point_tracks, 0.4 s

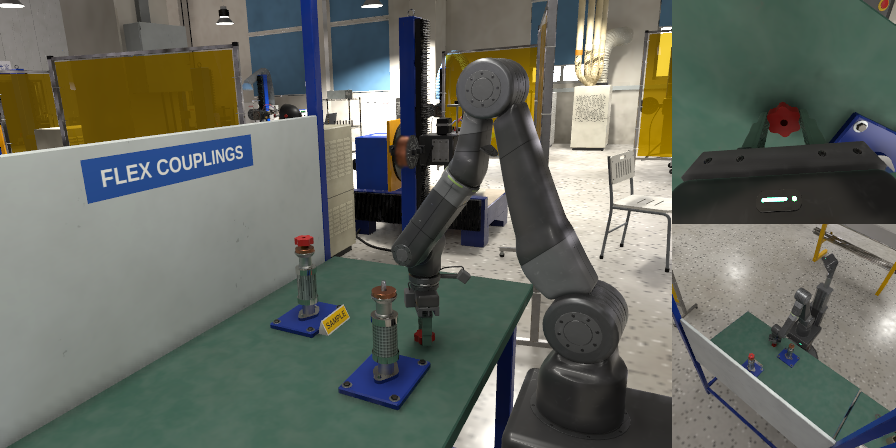R 205 257 1176, 5 97 25, -1 26 -97, 44. Base. Camera 580, -5 -97 -26
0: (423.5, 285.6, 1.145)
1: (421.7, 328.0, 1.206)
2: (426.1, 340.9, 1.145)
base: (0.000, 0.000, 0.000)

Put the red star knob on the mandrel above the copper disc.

0: (423.0, 277.9, 1.139)
1: (421.4, 321.9, 1.196)
2: (425.6, 332.4, 1.144)
